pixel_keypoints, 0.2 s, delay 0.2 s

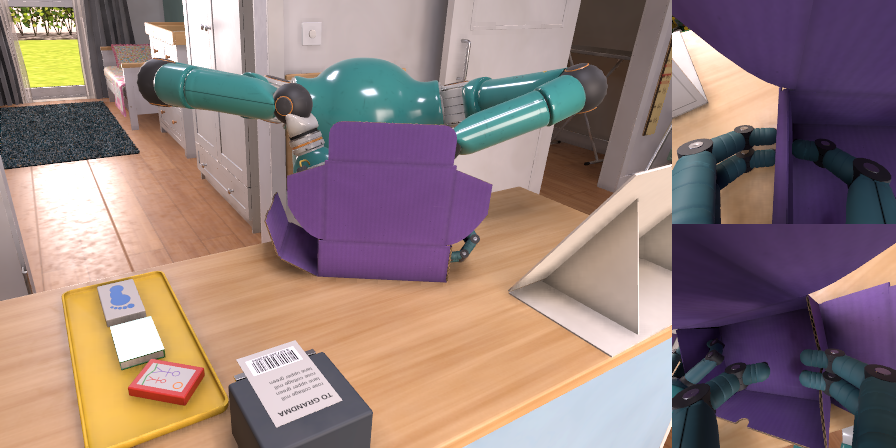R 6 4 929, 35 92 18, -91 30 28, 28, tips 0 -22 129, 12 24 132, -12 22 131. L 193 71 913, -6 96 -29, -100 -5 4, 11, tips 0 15 127, 12 -13 128, -12 -13 127. Base. Camera 1269, 3 -91 -42

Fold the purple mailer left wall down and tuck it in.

R478418504512502506491513505t500500500i500500499m500499500 L606468502600560502612562502t500490496i500508499m500507499 B500500500
